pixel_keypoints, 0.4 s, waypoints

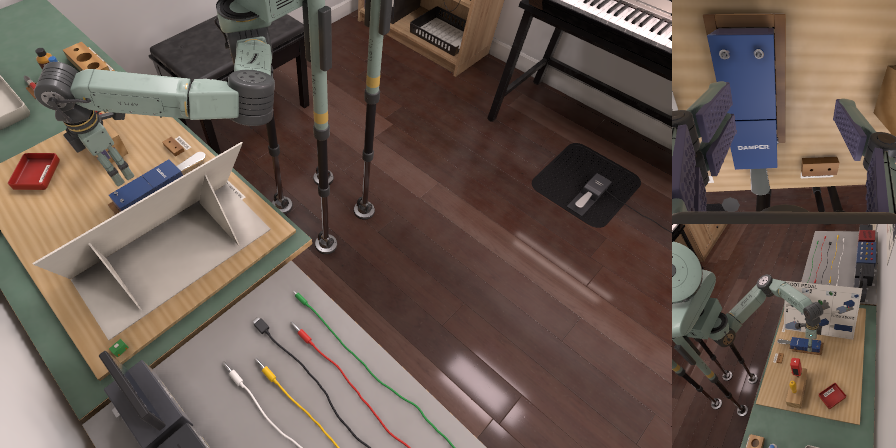R -526 -137 1098, 1 51 86, -69 -62 38, 78. Base. Camera 941, -1 -57 -82

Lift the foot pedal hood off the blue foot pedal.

R270380511301450503280417507 B500500500
